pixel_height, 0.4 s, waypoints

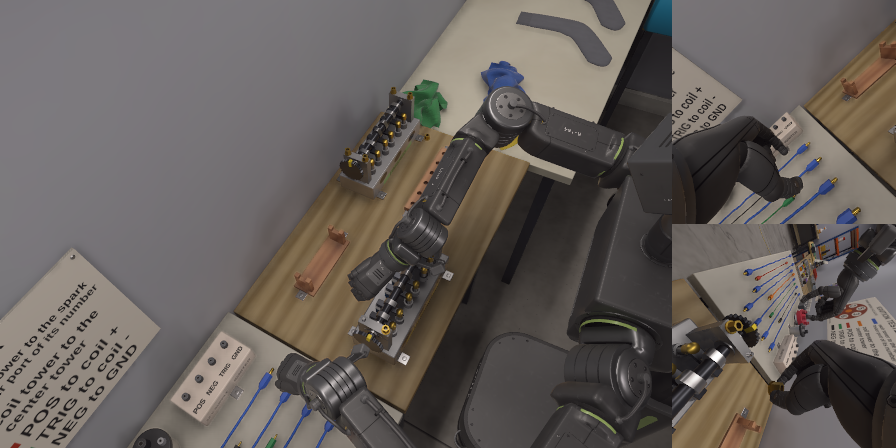R -41 906 440, -39 87 32, -63 0 -77, 1, tips 13 30 104, 13 50 105, 6 37 53, -8 35 48, -18 34 44. L -148 898 256, 0 100 1, 84 1 -54, 20, tips 13 -17 104, 13 -62 105, 6 -36 62, -9 -34 56, -18 -33 50. Base. Camera 1108, -8 83 55, 99 10 0

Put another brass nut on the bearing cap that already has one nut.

R362313177500485500499t502513496i502488496m500500501r500500500l500500500 L304378210500500500501t500501500i500500500m500499500r500500500l500500500 B500500500
